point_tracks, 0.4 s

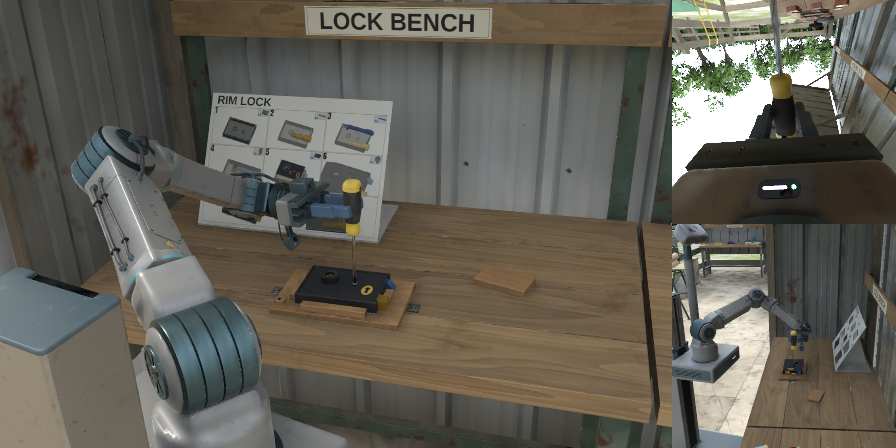R 25 -29 1335, 85 9 -51, 50 -39 77, 33. Base. Camera 754, -5 -90 -44
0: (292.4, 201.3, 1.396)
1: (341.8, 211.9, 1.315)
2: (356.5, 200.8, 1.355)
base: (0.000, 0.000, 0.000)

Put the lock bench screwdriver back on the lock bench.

0: (291.4, 193.4, 1.389)
1: (342.5, 203.0, 1.312)
2: (354.5, 194.2, 1.345)
